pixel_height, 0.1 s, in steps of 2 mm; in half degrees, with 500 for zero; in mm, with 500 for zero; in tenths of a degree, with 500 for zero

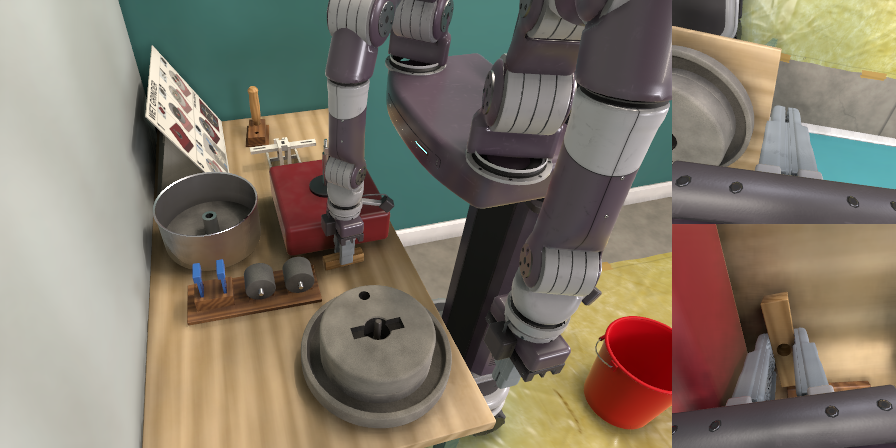R 19 729 723, 0 100 -1, 34 0 -94, 21. L 234 577 339, 0 100 0, 26 0 -97, 1. Base. Camera 1499, 0 66 75, 100 0 0

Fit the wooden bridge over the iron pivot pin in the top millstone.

R343243400500500500479 L505374461500500500504 B500500500
